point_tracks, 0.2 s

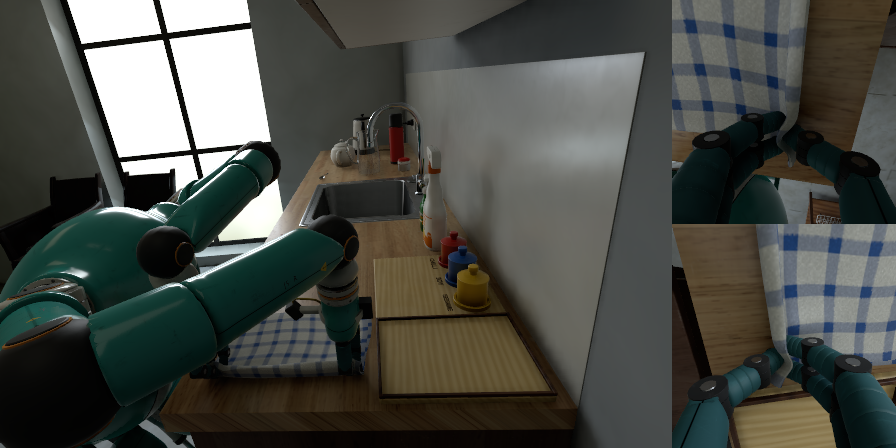R 21 226 589, 12 86 49, 6 -50 86, 0, tips 0 -8 146, 12 4 147, -12 4 147. L -206 241 611, 12 87 49, -4 49 -87, 0, tips 0 7 145, 12 -6 147, -12 -5 146. Base. Camera 456, -11 -92 -37
0: (339.8, 306.4, 0.530)
1: (347.9, 366.9, 0.580)
2: (348.3, 356.7, 0.597)
3: (0.000, -0.008, 0.146)
4: (0.012, 0.004, 0.147)
5: (-0.012, 0.004, 0.147)
10: (191.1, 312.8, 0.553)
11: (211.4, 370.7, 0.602)
12: (215.4, 360.8, 0.620)
13: (0.000, 0.007, 0.145)
14: (0.012, -0.006, 0.147)
15: (-0.012, -0.005, 0.146)
base: (0.000, 0.000, 0.000)

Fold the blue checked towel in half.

0: (339.9, 306.2, 0.530)
1: (348.0, 366.7, 0.580)
2: (348.4, 356.5, 0.597)
3: (0.000, -0.011, 0.144)
4: (0.012, 0.011, 0.146)
5: (-0.012, 0.010, 0.146)
10: (191.0, 312.5, 0.553)
11: (211.4, 370.4, 0.602)
12: (215.4, 360.5, 0.620)
13: (0.000, 0.011, 0.144)
14: (0.012, -0.011, 0.146)
15: (-0.012, -0.011, 0.146)
